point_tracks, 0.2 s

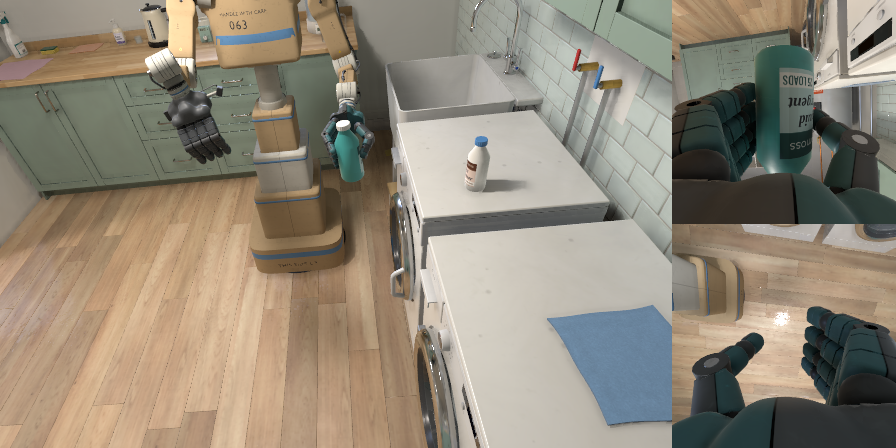R -384 -249 1317, 34 70 63, 12 63 -77, 60, tips 0 -44 181, 43 41 184, 14 41 184, -14 41 184, -43 41 184. L 43 -234 1393, 1 90 -43, 98 -9 -16, 68, tips 0 48 180, 43 -45 184, 14 -46 184, -14 -45 184, -43 -45 184. Camera 1683, -10 -75 -66
0: (192.0, 110.8, 1.242)
1: (214.4, 138.0, 1.348)
2: (211.8, 150.2, 1.286)
3: (0.000, -0.044, 0.181)
4: (0.043, 0.041, 0.184)
5: (0.014, 0.041, 0.184)
6: (-0.014, 0.041, 0.184)
7: (-0.043, 0.041, 0.184)
10: (347.0, 123.9, 1.445)
11: (360.9, 151.1, 1.386)
12: (334.9, 154.3, 1.400)
13: (0.000, 0.048, 0.180)
14: (0.043, -0.045, 0.184)
15: (0.014, -0.046, 0.184)
16: (-0.014, -0.045, 0.184)
17: (-0.043, -0.045, 0.184)

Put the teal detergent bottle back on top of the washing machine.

0: (191.9, 110.8, 1.242)
1: (214.3, 138.0, 1.348)
2: (211.7, 150.3, 1.286)
3: (0.000, -0.045, 0.181)
10: (356.4, 120.0, 1.444)
11: (374.4, 145.4, 1.389)
12: (352.8, 150.0, 1.391)
13: (0.000, 0.019, 0.173)
14: (0.043, -0.032, 0.182)
15: (0.014, -0.032, 0.182)
16: (-0.014, -0.032, 0.182)
17: (-0.043, -0.032, 0.182)
